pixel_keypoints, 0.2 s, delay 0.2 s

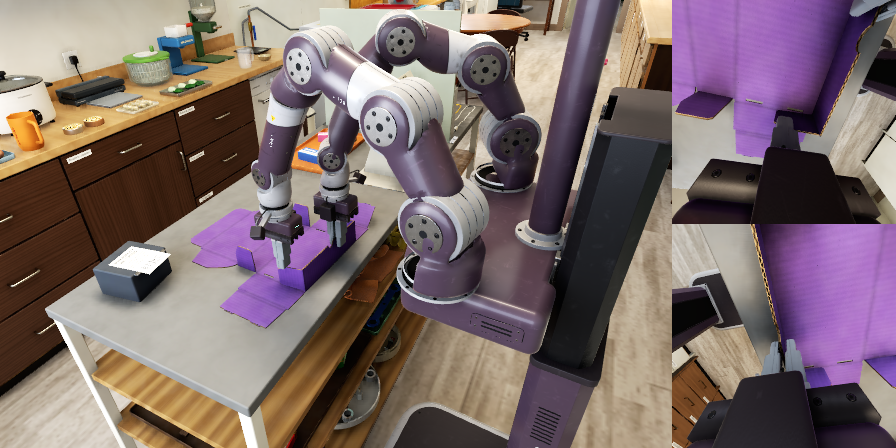R 4 37 1098, 5 84 53, -85 -25 47, 10. L -118 84 1010, 4 84 53, 87 24 -44, 0. Base. Camera 673, -5 -84 -53

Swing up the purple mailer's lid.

R498457500504523502498520498 L441485498453556496442551499 B500500500
